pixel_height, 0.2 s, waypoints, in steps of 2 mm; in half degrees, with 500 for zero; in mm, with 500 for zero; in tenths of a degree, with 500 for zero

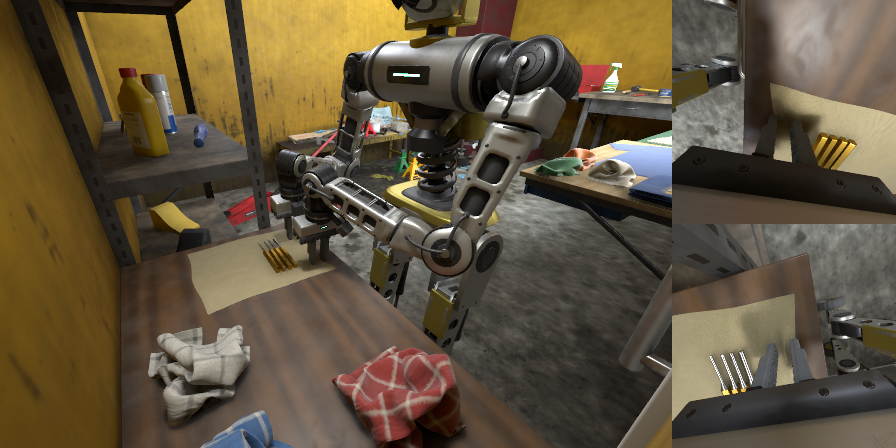R -126 435 783, -6 99 9, 86 0 50, 19. L -53 435 658, -7 99 12, -87 -1 -50, 19. Base. Camera 1269, -1 46 89, 100 2 0

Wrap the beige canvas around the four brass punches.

R292233416500500500498 L316258416500500500498 B500500500
